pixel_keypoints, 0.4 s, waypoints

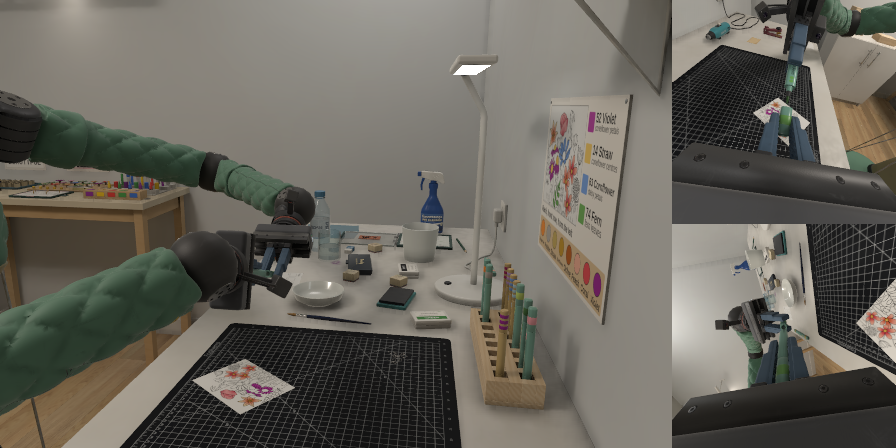R -135 79 857, 15 13 98, -6 99 -12, 12. L -119 91 959, -15 61 -78, -99 -4 16, 15. Base. Camera 457, 0 -97 -22

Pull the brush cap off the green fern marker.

R389566490416561491415580493 L450513507430573506442574509 B500500500
